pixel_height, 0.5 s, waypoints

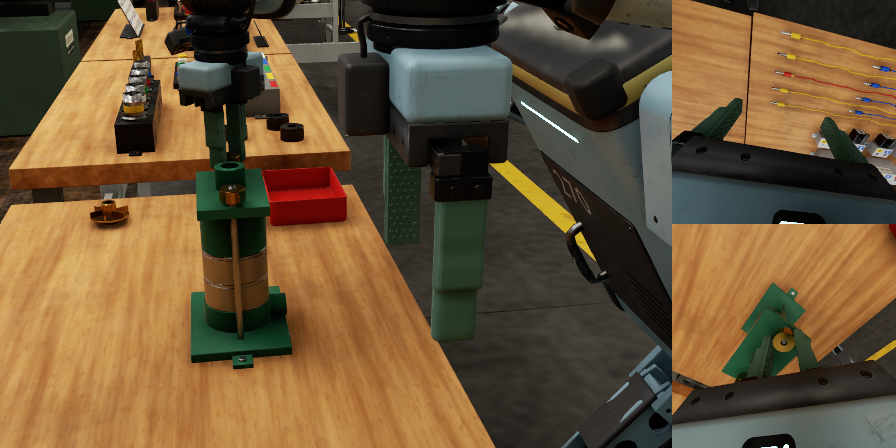R -138 306 1012, 1 100 0, 49 -1 87, 28. L 46 189 419, 0 100 0, 13 0 -99, 110. Base. Camera 516, 0 37 93, 100 1 0

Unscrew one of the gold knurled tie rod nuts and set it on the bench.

R227154210499364501494 L423263327 B500500500
